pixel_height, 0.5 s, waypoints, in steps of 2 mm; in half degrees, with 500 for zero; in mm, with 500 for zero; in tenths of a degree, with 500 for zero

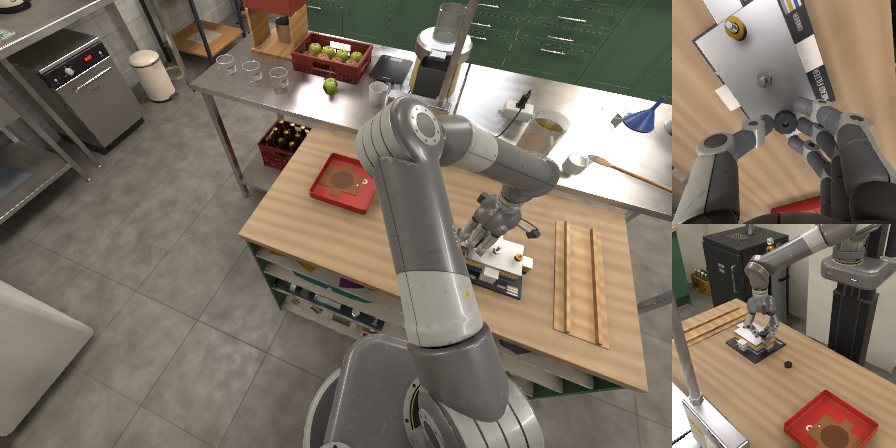R 424 765 454, 0 100 1, -79 0 -62, 29, tips 0 -25 176, 30 20 177, 0 27 179, -30 18 177. Base. Camera 1730, 0 83 55, 100 0 0

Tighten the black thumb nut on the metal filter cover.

R479238482500593500483t500515495i500496498m500489497r500496498 B500500500
